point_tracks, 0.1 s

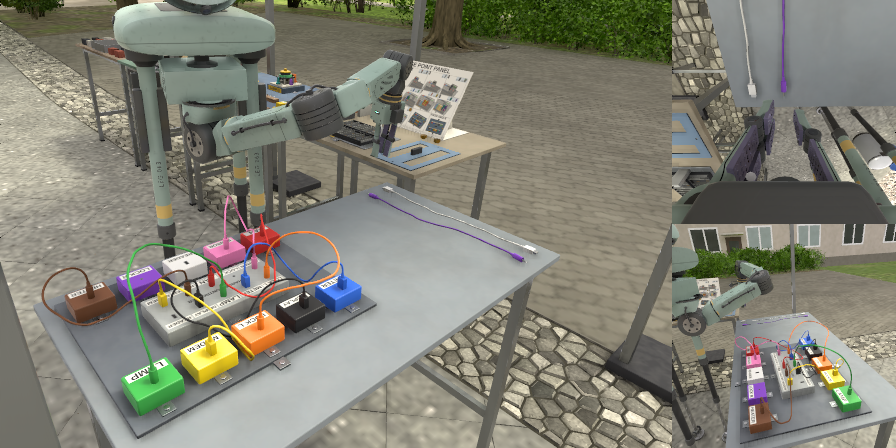R 129 -217 1440, -13 83 54, -75 28 -61, 25. Base. Camera 628, 3 -89 -46
0: (386.7, 109.5, 1.375)
1: (384.2, 147.3, 1.454)
2: (373.6, 150.1, 1.427)
base: (0.000, 0.000, 0.000)

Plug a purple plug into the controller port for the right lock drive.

0: (382.3, 128.3, 1.407)
1: (382.6, 165.4, 1.480)
2: (372.3, 168.7, 1.453)
